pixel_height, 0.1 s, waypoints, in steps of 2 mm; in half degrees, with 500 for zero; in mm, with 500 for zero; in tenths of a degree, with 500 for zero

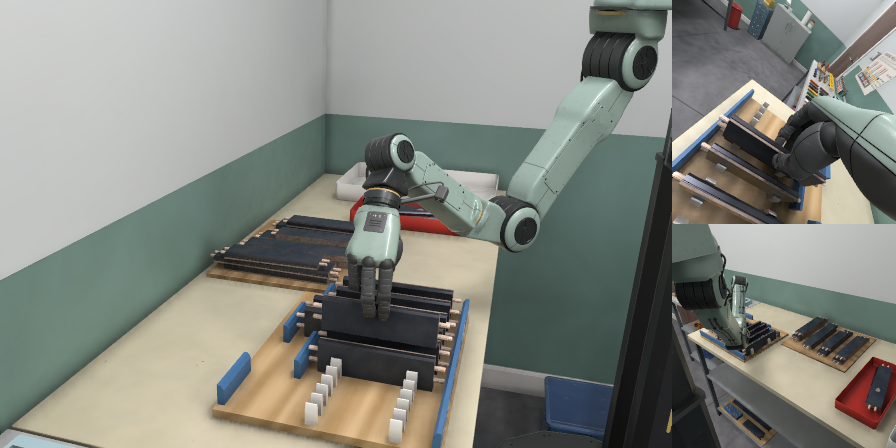R 85 478 965, 0 100 0, -28 0 -96, 10, tips 20 42 148, 30 71 150, 8 71 149, -13 51 67. Base. Camera 1443, 1 33 94, 100 -2 0

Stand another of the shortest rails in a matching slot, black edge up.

R379324464500501500490t502519493i499490496m499491496r500499502 B500500500
